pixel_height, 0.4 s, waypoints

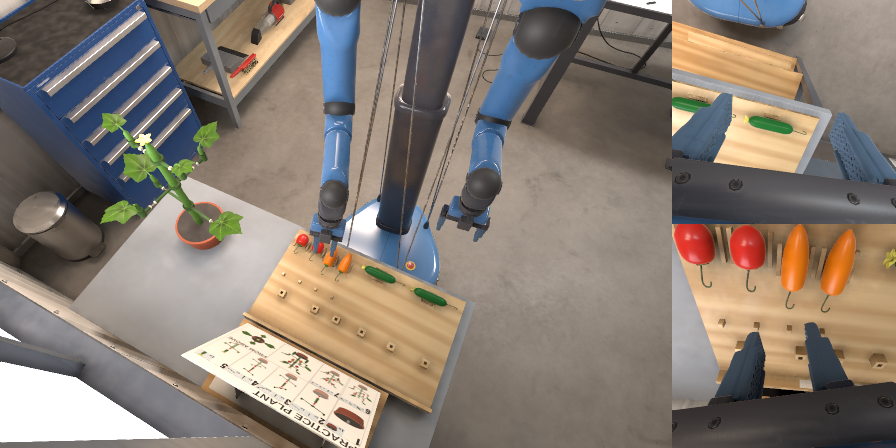R -53 1023 489, -15 96 -25, 97 11 -20, 40. L 329 933 502, 0 100 0, 93 0 -36, 94. Base. Camera 1158, -2 87 49, 100 2 0

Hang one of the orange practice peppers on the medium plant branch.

R330250071489529491500 L456230225500500500500 B500500500
